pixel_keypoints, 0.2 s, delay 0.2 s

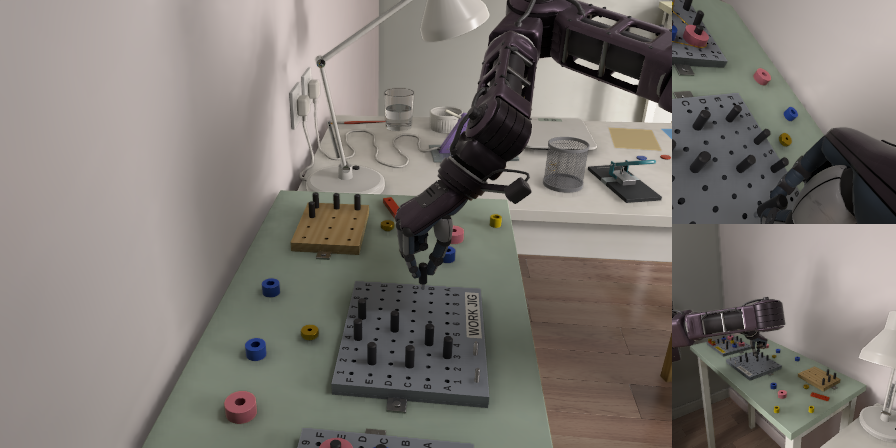R 113 59 853, 2 88 47, -97 13 -20, 1, tips 13 29 104, 14 47 106, 6 38 53, -8 35 48, -18 35 43. Base. Camera 538, -3 -88 -47

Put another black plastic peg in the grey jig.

R597490492599610491588613492t502512496i501488496m500500500r500500500l501499501 B500500500
